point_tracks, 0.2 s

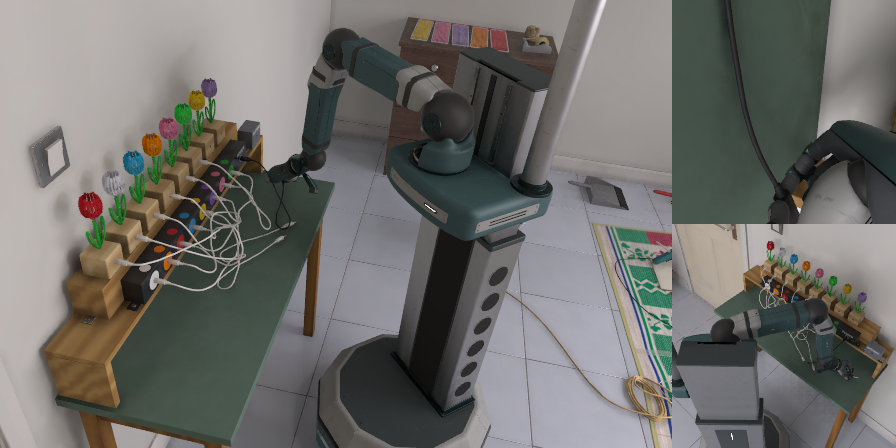R -171 -140 1873, 4 13 99, -100 8 3, 3, tips 18 34 106, 18 58 108, 6 45 64. Base. Camera 1040, 7 -80 -59
0: (277.5, 171.7, 1.754)
1: (286.0, 179.5, 1.873)
2: (279.1, 180.1, 1.873)
3: (0.018, 0.034, 0.106)
4: (0.018, 0.058, 0.108)
5: (0.006, 0.045, 0.064)
base: (0.000, 0.000, 0.000)

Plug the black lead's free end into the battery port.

0: (272.7, 163.8, 1.744)
1: (281.3, 168.8, 1.864)
2: (275.5, 170.9, 1.864)
3: (0.018, 0.036, 0.105)
4: (0.019, 0.052, 0.105)
